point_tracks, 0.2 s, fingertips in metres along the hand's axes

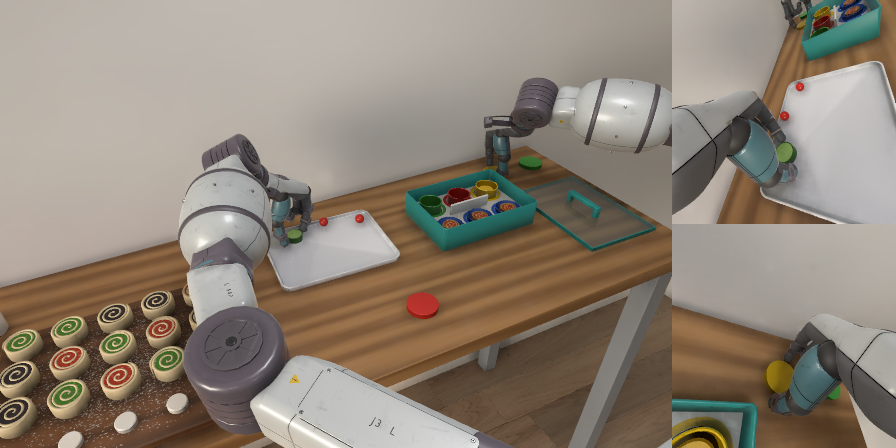R 417 -146 1306, 5 82 58, -4 -58 82, 41, tips 21 16 153, 21 101 155, 9 54 92. L -93 17 1110, 5 81 58, -60 49 -63, 25, tips 22 -26 153, 22 -89 155, 9 -54 92. Camera 676, -5 -81 -58
0: (500.9, 124.3, 1.237)
1: (498.0, 172.7, 1.281)
2: (490.9, 161.4, 1.331)
3 thumb: (0.021, 0.016, 0.153)
4 index: (0.021, 0.101, 0.155)
5 middle: (0.009, 0.054, 0.092)
10: (287.1, 184.1, 1.041)
11: (286.3, 235.7, 1.096)
12: (299.5, 225.6, 1.124)
13 thumb: (0.022, -0.026, 0.153)
14 index: (0.022, -0.089, 0.155)
15 middle: (0.009, -0.054, 0.092)

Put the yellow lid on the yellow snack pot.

0: (500.9, 124.6, 1.237)
1: (497.9, 173.0, 1.282)
2: (490.8, 161.7, 1.331)
3 thumb: (0.022, 0.016, 0.153)
4 index: (0.021, 0.101, 0.154)
5 middle: (0.009, 0.054, 0.093)
10: (287.3, 184.5, 1.042)
11: (286.3, 236.1, 1.097)
12: (299.9, 225.8, 1.126)
14 index: (0.021, -0.091, 0.154)
15 middle: (0.008, -0.054, 0.093)
